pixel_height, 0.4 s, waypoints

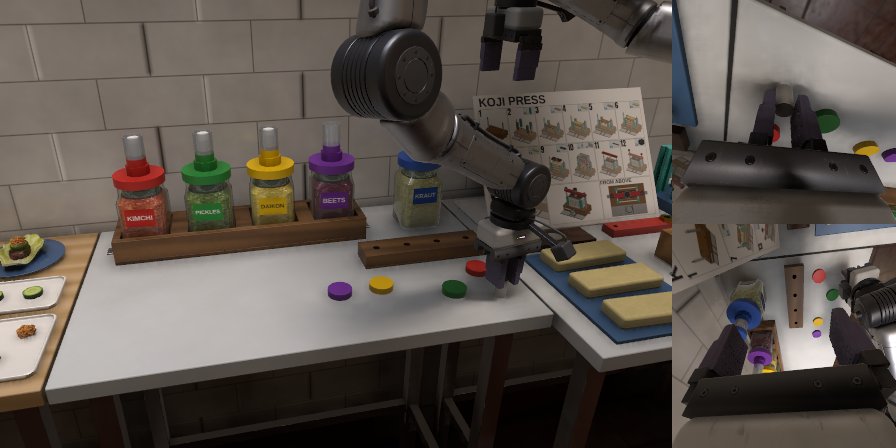R 308 166 984, 0 100 -1, 31 -1 -95, 94. L 286 475 778, 0 100 0, -92 0 -39, 20. Base. Camera 515, 0 44 90, 100 0 0

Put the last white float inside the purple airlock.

R505068349 L502268053500499499496 B500500500
